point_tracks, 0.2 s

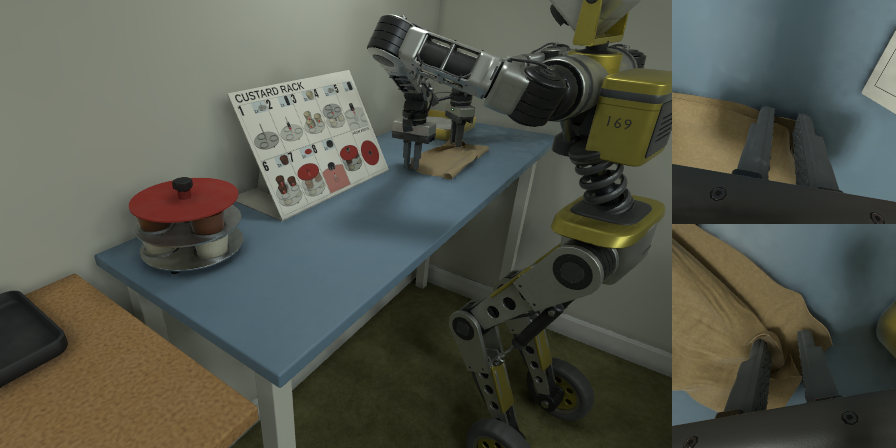R 393 -269 1464, 1 89 45, -18 -44 88, 24. L 216 -173 1280, 1 89 46, -82 -26 51, 18. Base. Camera 463, 0 -89 -46
0: (459.2, 103.7, 1.409)
1: (457.7, 142.7, 1.445)
2: (452.2, 138.9, 1.483)
10: (413.5, 121.2, 1.225)
11: (404.5, 161.5, 1.290)
12: (416.4, 164.0, 1.271)
base: (0.000, 0.000, 0.000)

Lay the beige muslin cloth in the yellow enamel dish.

0: (459.2, 103.7, 1.409)
1: (458.7, 143.4, 1.437)
2: (451.3, 138.2, 1.490)
10: (413.5, 121.1, 1.225)
11: (403.6, 161.2, 1.291)
12: (417.3, 164.1, 1.269)
